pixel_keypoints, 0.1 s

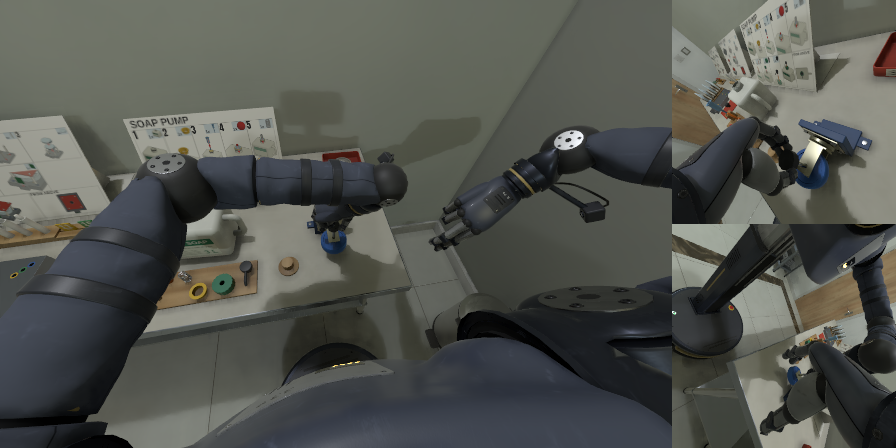R 256 13 493, -22 32 92, -77 53 -36, 96, tips 15 -8 124, 24 102 125, 6 102 126, -10 40 66, -22 39 60. L -7 2 574, 0 57 82, 94 29 -20, 24, tips 16 -27 124, 24 -66 125, 7 -65 126, -10 -43 56, -22 -41 51. Base. Head -16 55. Camera 1415, 0 -57 -82

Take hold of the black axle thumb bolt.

R663477499628488497600527502t500500500i500499500m500500500r500500500l501500500 L496453506501503507491498502t501483495i497511497m500507498r500500500l501501501 B500500500
